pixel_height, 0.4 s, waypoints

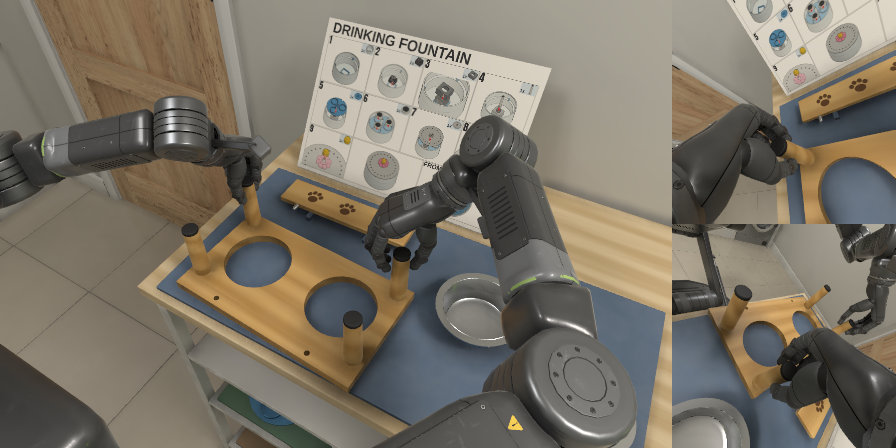R 83 577 484, -1 100 0, -100 -1 3, 26, tips 15 27 125, 21 68 125, 4 67 126, -13 67 121, -28 69 109. L -167 577 650, 1 100 0, -28 0 -96, 23, tips 15 -28 125, 21 -66 126, 4 -66 126, -13 -66 122, -27 -69 109. Base. Camera 681, -2 71 70, 100 2 0

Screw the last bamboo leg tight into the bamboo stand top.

R400262104500496499488t501511497i500495499m500496499r500494500l500494500 L246190104500495501480t503477492i499513495m500506497r500506500l500507500 B500500500
